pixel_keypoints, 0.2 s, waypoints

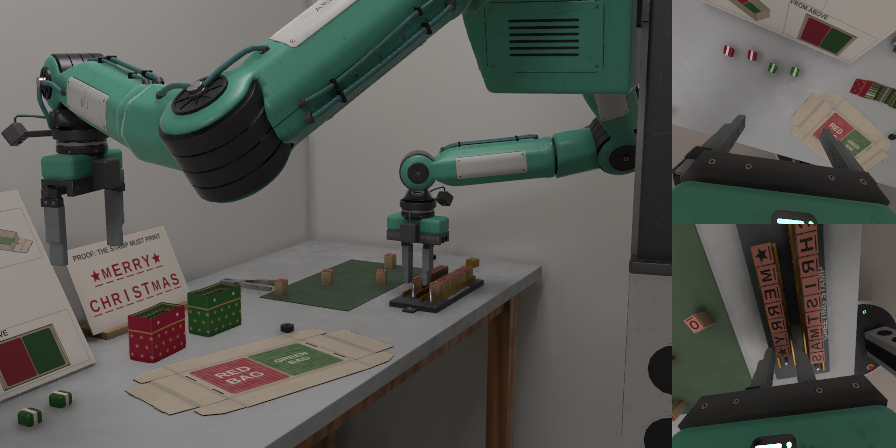R 157 103 1792, 1 98 19, 86 9 -50, 28. L -319 28 1195, 1 98 19, 35 -18 92, 110. Base. Camera 486, -1 -98 -19

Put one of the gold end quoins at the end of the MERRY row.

R580483500569572500591576500 L248392500 B500500500
